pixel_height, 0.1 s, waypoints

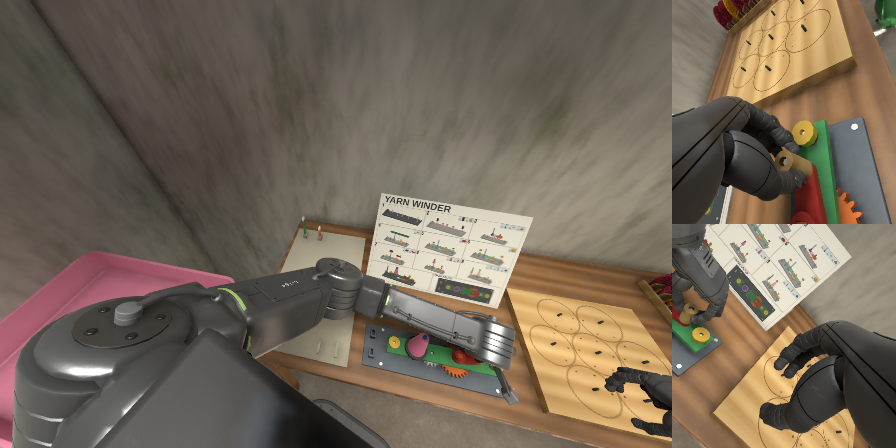R 492 486 45, 0 100 1, 7 -1 100, 33, tips 12 16 104, 20 62 105, 5 62 105, -9 34 55, -18 33 50. L 359 614 146, -6 100 2, -96 -5 -27, 14, tips 13 -25 104, 21 -50 105, 5 -52 105, -9 -36 47, -18 -35 43. Base. Camera 699, 0 72 70, 100 0 0

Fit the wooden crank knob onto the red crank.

R627404213500501501501t500500500i500500500m500500500r500500499l501500499 L484358084500500499487t500489497i499503499m500505498r500501501l501501501 B500500500
